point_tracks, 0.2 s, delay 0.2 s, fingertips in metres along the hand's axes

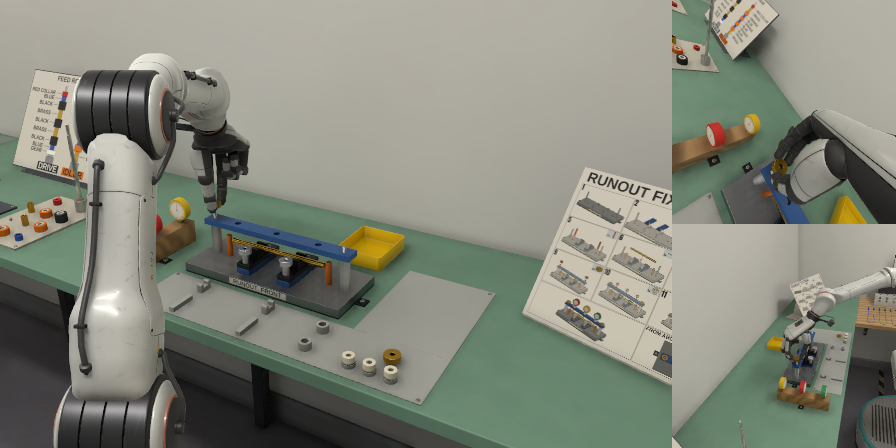R -261 -52 1364, 0 91 42, 0 -42 91, 22, tips 22 46 176, 34 89 178, 9 89 178, -14 61 80, -31 59 72. Base. Camera 651, 0 -91 -42
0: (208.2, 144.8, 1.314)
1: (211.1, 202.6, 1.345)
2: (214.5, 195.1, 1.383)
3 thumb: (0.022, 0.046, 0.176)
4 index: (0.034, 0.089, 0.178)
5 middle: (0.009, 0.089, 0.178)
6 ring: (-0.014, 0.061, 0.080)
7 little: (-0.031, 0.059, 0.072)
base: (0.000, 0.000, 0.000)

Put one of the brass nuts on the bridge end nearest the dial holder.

0: (208.9, 145.2, 1.314)
1: (212.3, 201.5, 1.352)
2: (214.5, 196.7, 1.377)
3 thumb: (0.022, 0.060, 0.172)
4 index: (0.033, 0.081, 0.175)
5 middle: (0.009, 0.082, 0.175)
6 ring: (-0.015, 0.060, 0.080)
7 little: (-0.030, 0.059, 0.073)
